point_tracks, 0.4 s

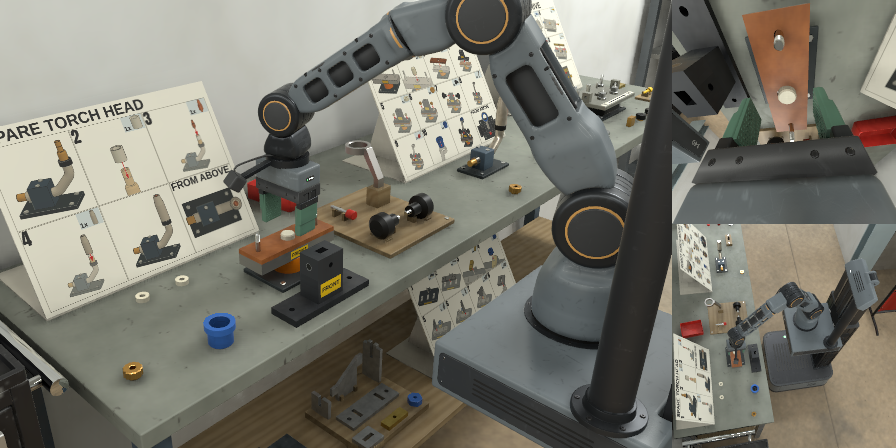R -80 -9 1168, -2 89 46, -77 -31 56, 66. Base. Camera 616, 1 -89 -45
0: (286.5, 150.0, 1.113)
1: (306.4, 225.6, 1.144)
2: (268.7, 210.0, 1.192)
base: (0.000, 0.000, 0.000)

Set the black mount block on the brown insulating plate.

0: (308.6, 134.7, 1.054)
1: (329.8, 208.2, 1.113)
2: (275.3, 198.7, 1.121)
